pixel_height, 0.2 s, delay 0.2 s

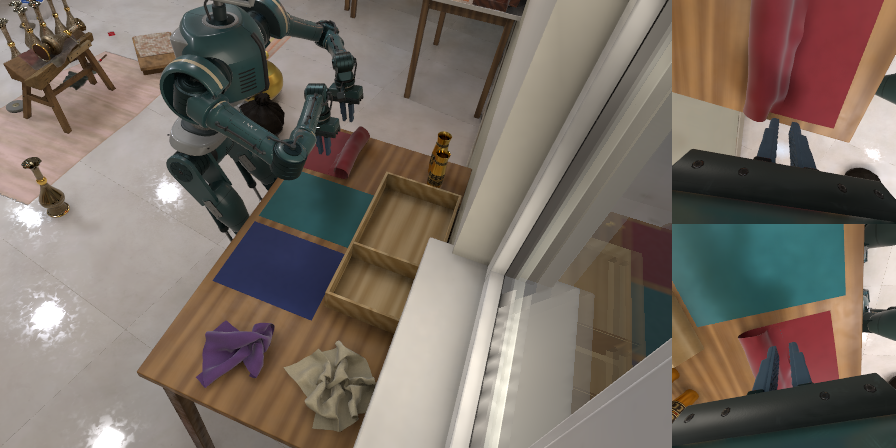R 26 1020 1193, 16 99 -7, -91 17 38, 16. L 107 1021 1378, 16 98 -8, -91 17 38, 16. Base. Camera 1102, 5 76 65, 100 -6 0

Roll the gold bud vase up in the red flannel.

R321152086 L348119085502508500525 B500500500
